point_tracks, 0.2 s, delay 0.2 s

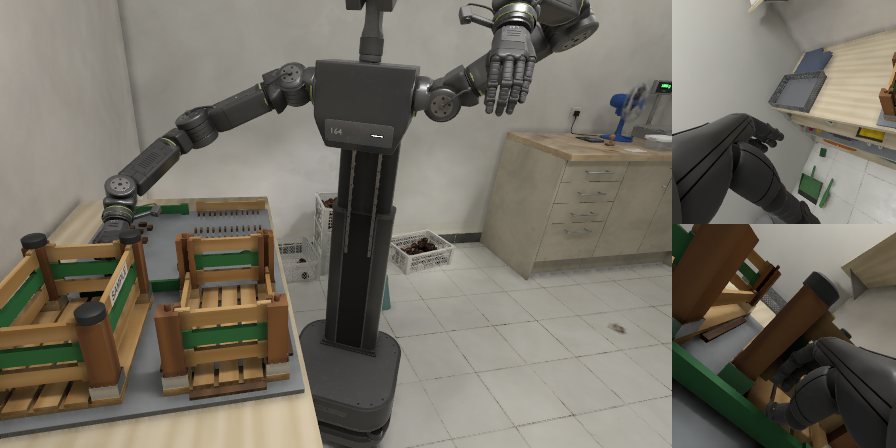R -479 106 859, 3 100 7, 25 6 -97, 19, tips 12 23 104, 20 55 106, 5 55 105, -8 34 56, -18 33 50. L 250 -195 622, -7 90 42, 27 -39 88, 81, tips 13 10 103, 18 -89 104, 3 -90 105, -11 -90 102, -24 -88 86. Base. Camera 570, 7 -90 -42
0: (116.2, 216.6, 0.850)
1: (122.4, 268.8, 0.877)
2: (117.4, 272.0, 0.840)
3: (0.012, 0.023, 0.104)
4: (0.020, 0.055, 0.106)
5: (0.005, 0.055, 0.105)
6: (-0.008, 0.034, 0.056)
7: (-0.018, 0.033, 0.050)
10: (508.8, 18.8, 0.572)
11: (487.3, 99.1, 0.667)
12: (492.7, 106.5, 0.578)
13: (0.013, 0.010, 0.103)
14: (0.018, -0.089, 0.104)
15: (0.003, -0.090, 0.105)
16: (-0.011, -0.090, 0.102)
17: (-0.024, -0.088, 0.086)
base: (0.000, 0.000, 0.000)

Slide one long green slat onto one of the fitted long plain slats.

0: (116.7, 227.8, 0.867)
1: (121.8, 279.2, 0.889)
2: (117.8, 281.8, 0.860)
3: (0.012, 0.028, 0.104)
4: (0.020, 0.049, 0.106)
5: (0.005, 0.051, 0.105)
6: (-0.008, 0.034, 0.055)
10: (509.0, 18.9, 0.572)
11: (487.3, 99.2, 0.667)
12: (492.7, 106.6, 0.578)
